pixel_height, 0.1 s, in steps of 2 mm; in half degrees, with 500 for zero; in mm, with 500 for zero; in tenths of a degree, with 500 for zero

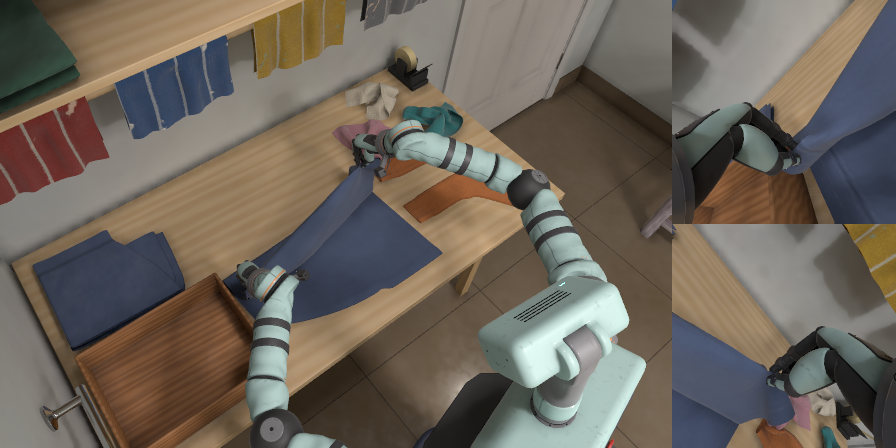R 77 1066 910, -10 99 10, -70 -14 70, 0, tips 14 29 104, 18 41 105, 4 37 105. L -178 1155 613, -10 99 10, 70 14 -70, 2, tips 12 -27 104, 18 -42 105, 3 -40 105. Base. Camera 2052, 1 83 56, 100 -2 0

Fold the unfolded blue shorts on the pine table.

R360160494500500500500t503535481i496478487m501490493 L250283449500500500498t506464482i496525485m502511493 B500500500
